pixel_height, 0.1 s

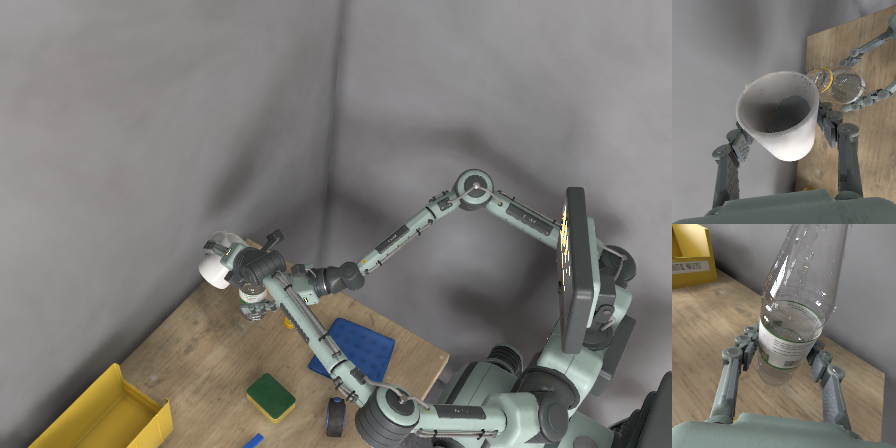R -108 1334 945, -94 34 -2, -2 0 100, 60. L -154 1174 921, -39 69 61, 77 61 -20, 77. Camera 1402, 5 75 66, 100 -7 0

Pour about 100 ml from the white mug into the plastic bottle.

R249294067500500500496 L221261228505500493491
